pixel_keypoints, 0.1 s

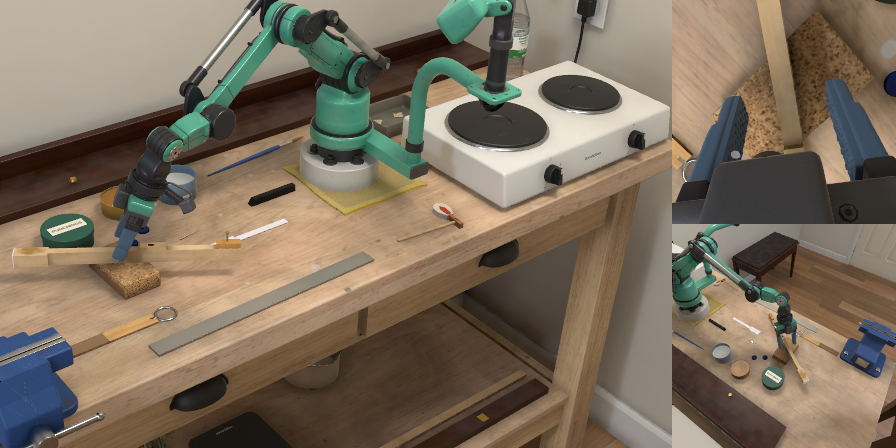R -322 26 1651, -43 78 45, -11 -54 84, 48. Camera 992, 4 -84 -54

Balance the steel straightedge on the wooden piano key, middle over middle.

R323402489295519488296482488
